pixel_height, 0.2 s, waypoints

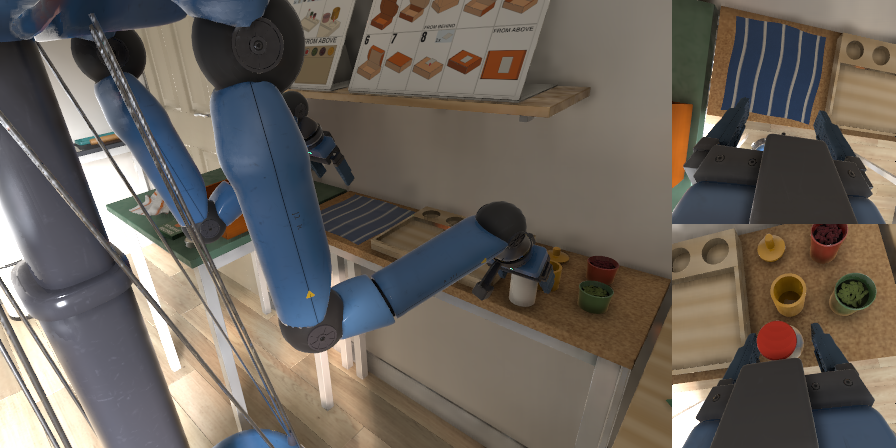R 330 473 673, 45 77 46, 71 0 -70, 74. L -34 356 1025, 35 86 36, 70 1 -71, 94. Base. Camera 526, -4 44 90, 100 8 0

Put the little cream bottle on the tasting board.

R524277050500500500500 L333174170 B500500500
